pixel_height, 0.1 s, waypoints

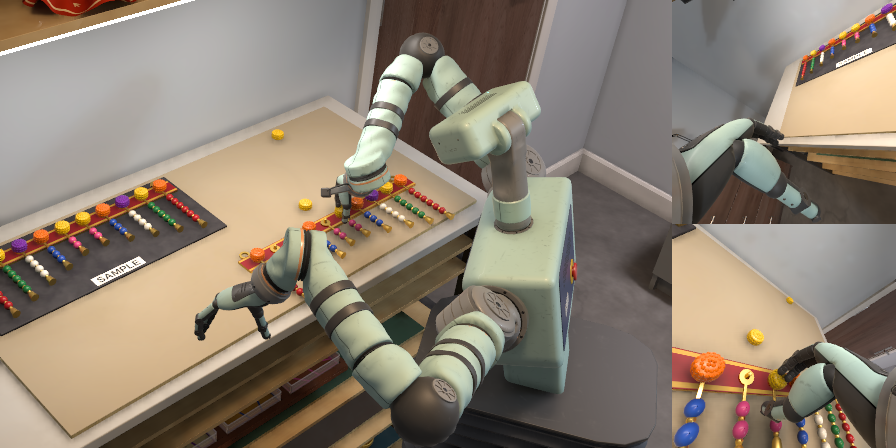R 120 1179 1573, -1 100 3, -16 -3 99, 38, tips 13 14 105, 18 65 105, 3 65 105. L -67 1047 1059, 0 100 0, 100 0 1, 81, tips 13 10 103, 18 -89 104, 3 -90 105. Base. Camera 1227, 5 61 79, 100 -9 0

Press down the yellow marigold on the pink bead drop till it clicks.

R342208049497500499499t500500500i500500501m500500502 L233330181500501500500 B500500500
